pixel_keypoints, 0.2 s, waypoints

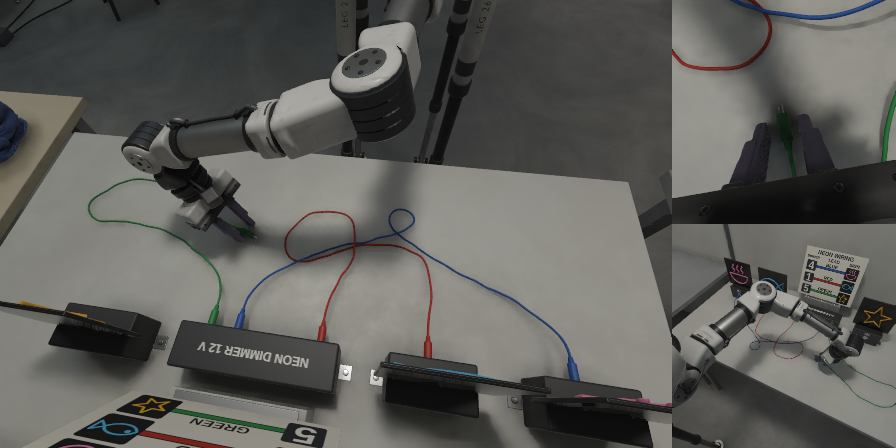R -188 10 687, 47 58 67, -46 80 -38, 29. Base. Camera 626, -5 -46 -89

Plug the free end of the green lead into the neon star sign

R364448505410500496405512512 B500500500
